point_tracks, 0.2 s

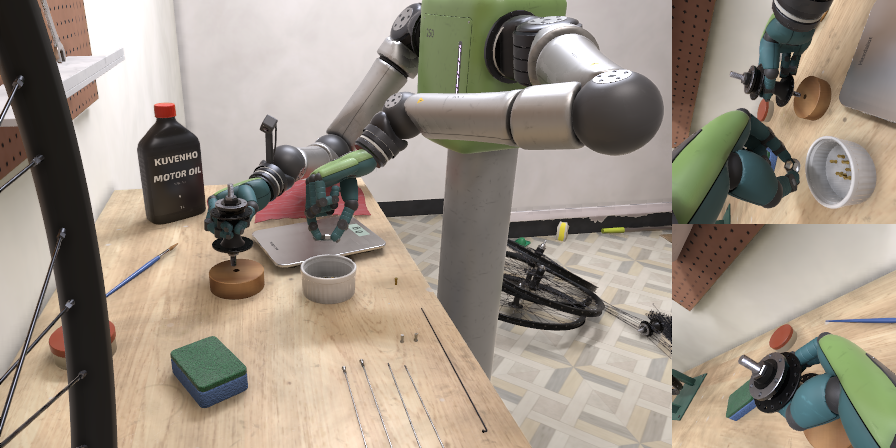R -163 9 919, 18 58 -79, -98 18 -9, 1, tips 15 37 122, 23 52 124, 9 54 123, -10 43 55, -23 42 50. L -14 14 915, -9 99 -7, 100 9 2, 4, tips 16 -33 124, 15 -61 125, 7 -44 67, -10 -41 60, -22 -41 54. Camera 469, 0 -92 -38
0: (229.1, 187.8, 1.014)
1: (238.2, 227.2, 0.920)
2: (225.1, 229.6, 0.918)
3: (0.015, 0.037, 0.122)
4: (0.023, 0.052, 0.124)
5: (0.009, 0.054, 0.123)
6: (-0.010, 0.043, 0.055)
7: (-0.023, 0.042, 0.050)
10: (333.0, 156.8, 0.924)
11: (333.6, 232.7, 0.916)
12: (318.1, 231.3, 0.915)
13: (0.016, -0.033, 0.124)
14: (0.015, -0.061, 0.125)
15: (0.007, -0.044, 0.067)
16: (-0.010, -0.041, 0.060)
17: (-0.022, -0.041, 0.054)

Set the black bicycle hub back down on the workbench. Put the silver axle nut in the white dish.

0: (229.2, 187.5, 1.014)
1: (238.0, 227.1, 0.920)
2: (225.4, 229.3, 0.918)
3: (0.020, 0.060, 0.113)
4: (0.021, 0.040, 0.119)
5: (0.005, 0.041, 0.115)
7: (-0.022, 0.041, 0.051)
10: (333.1, 169.8, 0.927)
11: (332.2, 245.5, 0.919)
12: (319.6, 244.3, 0.918)
13: (0.017, -0.037, 0.123)
14: (0.016, -0.057, 0.124)
17: (-0.021, -0.041, 0.053)
